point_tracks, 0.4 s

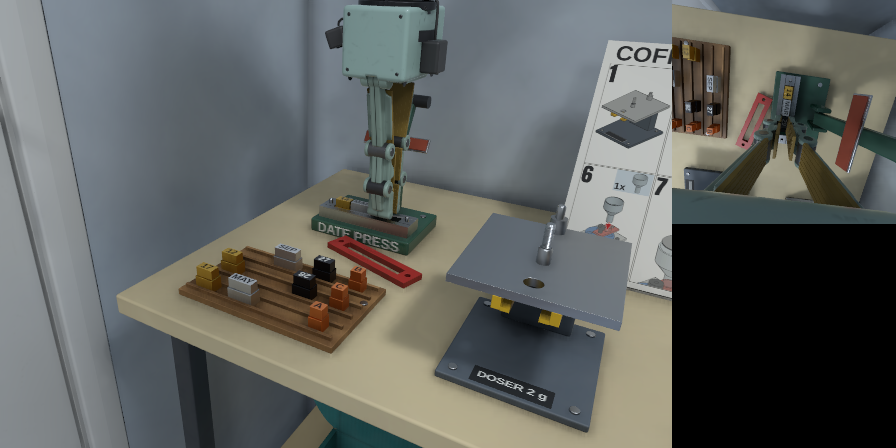R 65 -35 702, -2 91 41, 50 -35 79, 11. Camera 324, 2 -91 -42
0: (389.2, 108.1, 0.653)
1: (378.6, 200.7, 0.690)
2: (388.2, 193.7, 0.714)

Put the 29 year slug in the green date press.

0: (389.3, 109.0, 0.653)
1: (376.3, 203.0, 0.685)
2: (390.2, 192.8, 0.720)
